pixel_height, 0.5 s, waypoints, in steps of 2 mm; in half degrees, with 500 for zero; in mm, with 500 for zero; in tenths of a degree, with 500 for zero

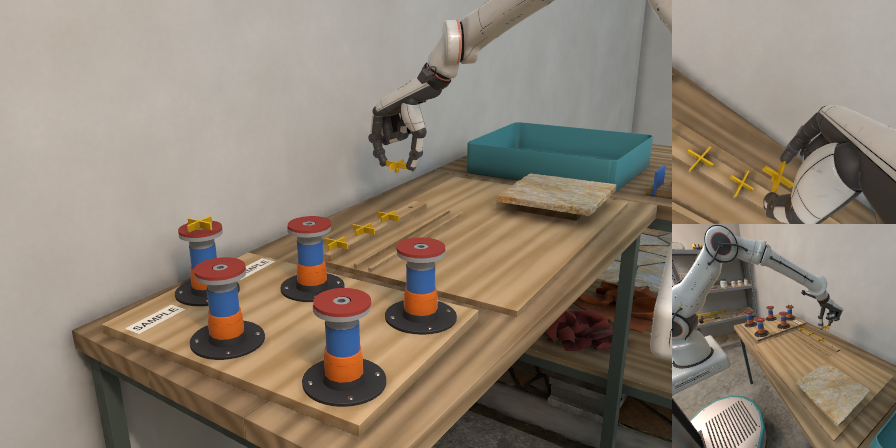R 122 377 1455, -1 100 0, -80 -1 60, 31, tips 21 31 176, 21 103 178, 9 63 90, -14 58 81, -31 59 73. Base. Camera 1355, -1 34 94, 100 4 0

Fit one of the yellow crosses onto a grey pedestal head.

R370165498500499499485t501511498i501489498m500501499r500502499l501500499 B500500500
